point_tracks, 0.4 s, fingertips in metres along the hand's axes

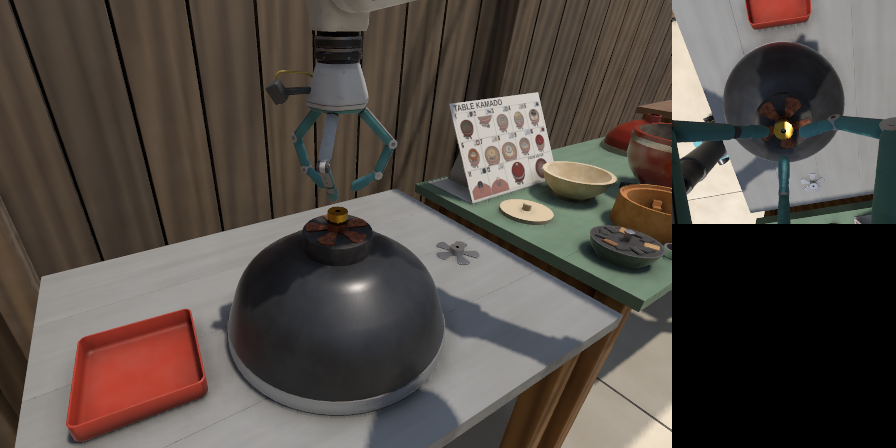R 2 -30 575, 0 87 49, 20 -48 86, 44, tips 0 -28 167, 25 14 167, -24 14 167. Base. Camera 487, 1 -87 -49
0: (336.8, 125.4, 0.517)
1: (332.1, 213.0, 0.548)
2: (340.1, 195.0, 0.602)
3 thumb: (0.000, -0.028, 0.167)
4 index: (0.025, 0.014, 0.167)
5 middle: (-0.024, 0.014, 0.167)
base: (0.000, 0.000, 0.000)

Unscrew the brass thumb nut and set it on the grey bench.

0: (337.9, 132.1, 0.522)
1: (330.3, 218.4, 0.553)
2: (342.3, 200.8, 0.606)
4 index: (0.024, 0.014, 0.168)
